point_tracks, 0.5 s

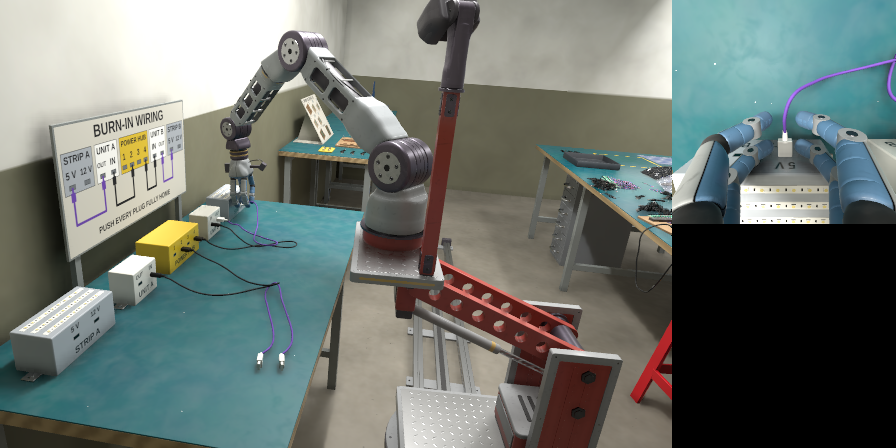R -313 -77 1669, 5 94 33, -14 34 -93, 25, tips 19 -20 147, 18 21 147, -18 20 147, -18 -21 147. Base. Camera 570, 6 -94 -34
0: (239.5, 166.2, 1.629)
1: (245.5, 198.7, 1.690)
2: (241.3, 202.6, 1.648)
3: (0.019, -0.020, 0.147)
4: (0.018, 0.021, 0.147)
5: (-0.018, 0.020, 0.147)
6: (-0.018, -0.021, 0.147)
base: (0.000, 0.000, 0.000)

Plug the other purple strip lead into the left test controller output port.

0: (242.8, 158.3, 1.618)
1: (248.6, 191.4, 1.678)
2: (244.6, 195.0, 1.638)
4: (0.018, 0.019, 0.147)
6: (-0.018, -0.019, 0.147)
